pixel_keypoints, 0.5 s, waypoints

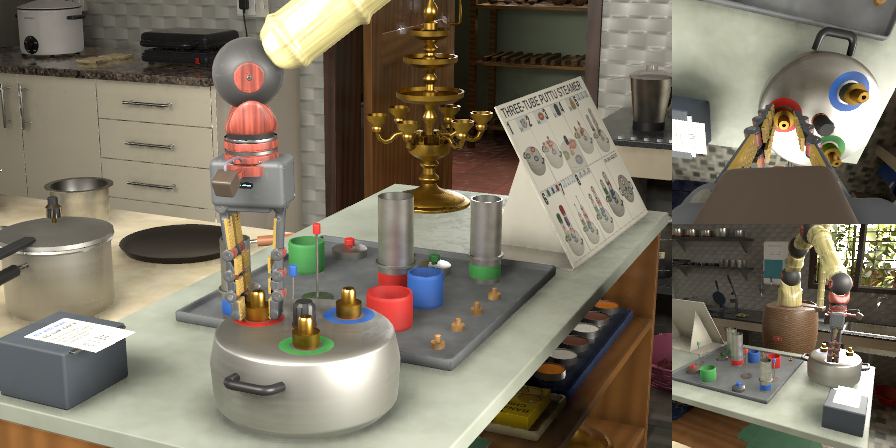R -95 93 1368, 3 96 26, 96 4 -26, 29. Base. Camera 571, -1 -96 -26

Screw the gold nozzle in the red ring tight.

R419470500399609501445614499 B500500500
